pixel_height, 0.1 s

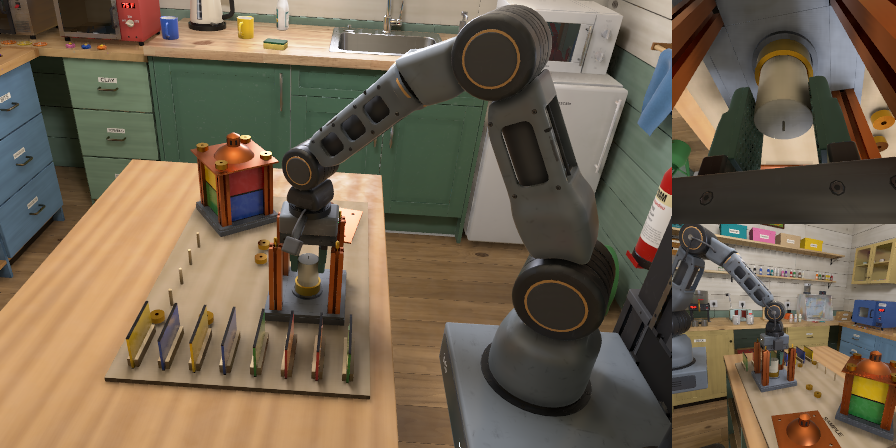R -21 556 792, 0 100 0, -100 0 4, 35. Base. Camera 649, 3 52 86, 100 -5 0

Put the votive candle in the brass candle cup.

R308261091500500500465 B500500500
